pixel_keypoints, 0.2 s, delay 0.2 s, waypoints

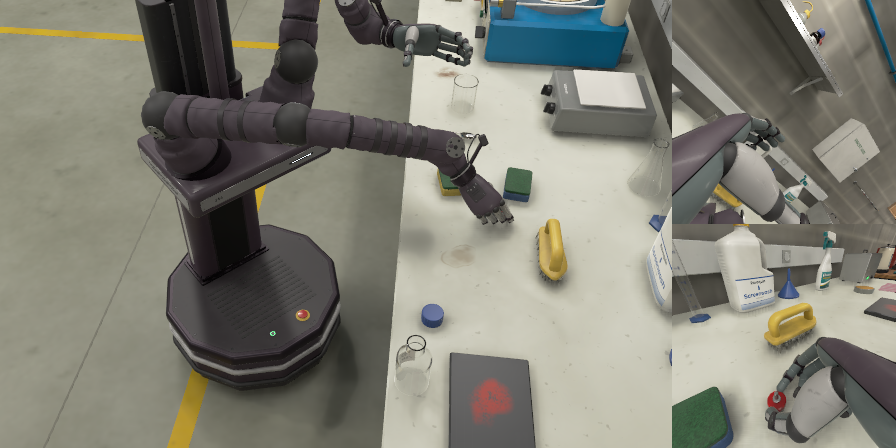R 420 -28 1704, 54 41 74, 39 65 -65, 11, tips 16 22 139, 15 60 140, 7 35 75, -9 32 65, -22 32 59. L 215 -358 1454, 20 67 -71, -97 21 -7, 114, tips 15 24 137, 21 -109 141, 4 -109 141, -13 -110 136, -28 -111 118. Camera 1209, -1 -70 -71

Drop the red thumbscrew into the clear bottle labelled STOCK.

R647443486663472484667480488t499506499i501494498m500500495r500502496l500502496 L583210500569258500629240500
